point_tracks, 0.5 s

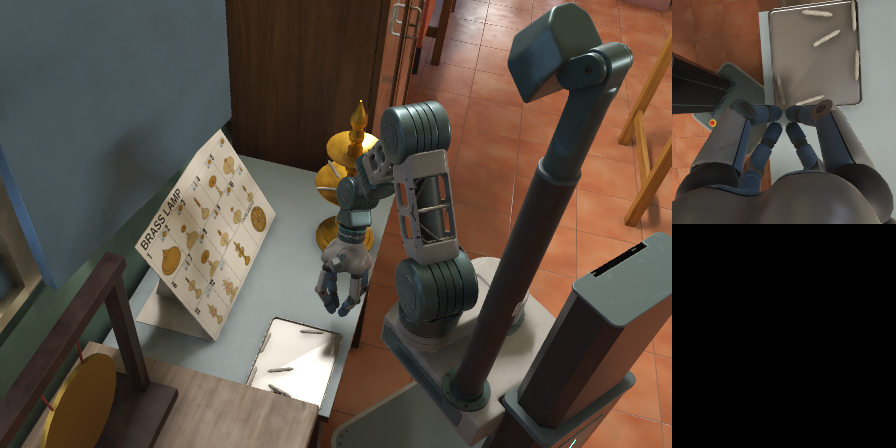R 7 180 1408, -15 93 33, -47 -36 81, 15, tips 0 -17 157, 17 0 157, 0 17 158, -17 0 157. Base. Camera 1217, 7 -69 -72
0: (346.8, 254.5, 1.369)
1: (341.9, 308.1, 1.394)
2: (334.4, 300.7, 1.422)
3: (0.000, -0.017, 0.157)
4: (0.017, 0.000, 0.157)
5: (0.000, 0.017, 0.158)
6: (-0.017, 0.000, 0.157)
base: (0.000, 0.000, 0.000)

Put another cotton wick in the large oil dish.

0: (337.9, 279.0, 1.375)
1: (338.7, 333.4, 1.391)
2: (327.5, 328.0, 1.415)
3: (0.000, -0.018, 0.157)
4: (0.017, 0.000, 0.158)
6: (-0.017, 0.000, 0.158)
